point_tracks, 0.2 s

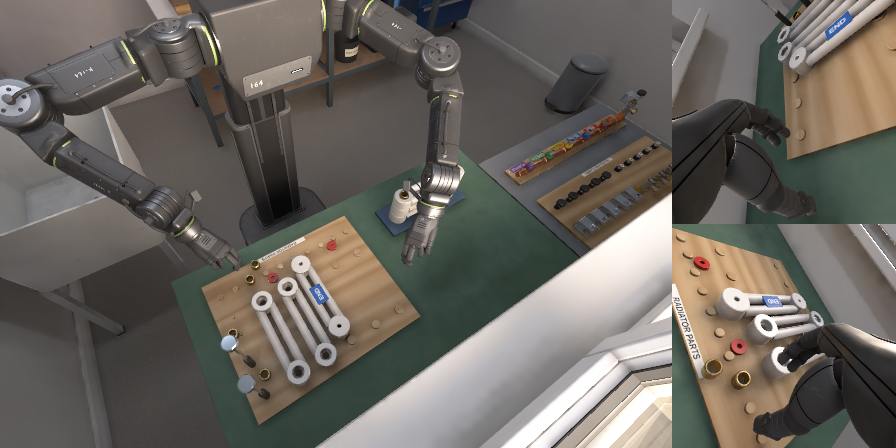R -276 87 804, -2 54 84, 90 38 -22, 55, tips 12 5 105, 20 73 106, 5 73 105, -8 34 55, -18 33 50. L 202 70 833, 15 63 76, 54 -70 47, 61, tips 12 -2 105, 20 -76 106, 6 -75 105, -8 -34 55, -18 -33 50. Base. Camera 1642, 2 -54 -84
0: (209.4, 233.1, 0.703)
1: (211.9, 252.0, 0.812)
2: (236.6, 264.1, 0.796)
3: (0.012, 0.005, 0.105)
4: (0.020, 0.073, 0.106)
5: (0.005, 0.073, 0.105)
6: (-0.008, 0.034, 0.055)
7: (-0.018, 0.033, 0.050)
10: (414.9, 220.6, 0.742)
11: (419.6, 238.7, 0.852)
12: (406.4, 261.8, 0.814)
13: (0.012, -0.002, 0.105)
14: (0.020, -0.076, 0.106)
15: (0.006, -0.075, 0.105)
16: (-0.008, -0.034, 0.055)
17: (-0.018, -0.033, 0.050)
base: (0.000, 0.000, 0.000)

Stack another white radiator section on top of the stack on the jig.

0: (210.0, 232.7, 0.703)
1: (212.4, 251.7, 0.812)
2: (237.1, 263.8, 0.795)
3: (0.012, 0.006, 0.105)
10: (415.4, 220.4, 0.742)
11: (420.0, 238.4, 0.853)
12: (406.8, 261.6, 0.815)
15: (0.006, -0.076, 0.105)
17: (-0.017, -0.033, 0.050)
base: (0.001, -0.004, -0.016)
